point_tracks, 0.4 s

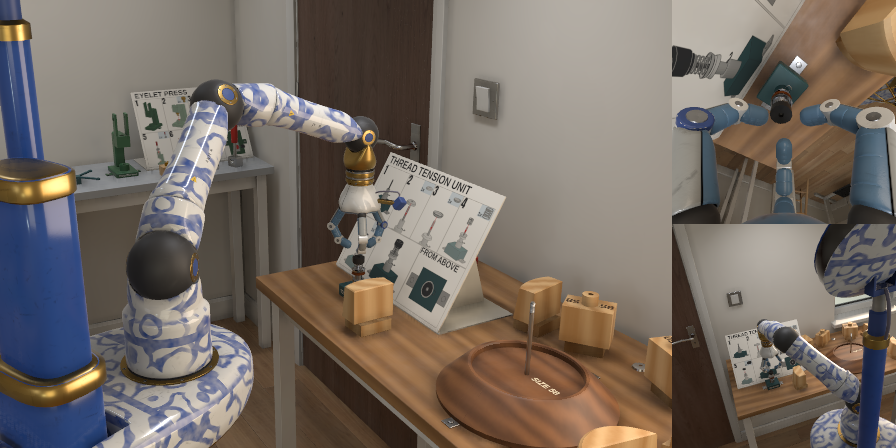R 50 55 1718, 0 95 32, -82 19 -55, 36, tips 0 -26 133, 22 13 133, -23 13 133. Base. Camera 719, 0 -95 -32
0: (358.8, 194.8, 1.680)
1: (368.5, 245.8, 1.733)
2: (347.7, 251.1, 1.703)
3: (0.000, -0.026, 0.133)
4: (0.022, 0.013, 0.133)
5: (-0.023, 0.013, 0.133)
base: (0.000, 0.000, 0.000)

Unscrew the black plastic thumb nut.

0: (358.5, 196.1, 1.681)
1: (368.7, 247.0, 1.734)
2: (347.7, 252.4, 1.704)
4: (0.023, 0.013, 0.133)
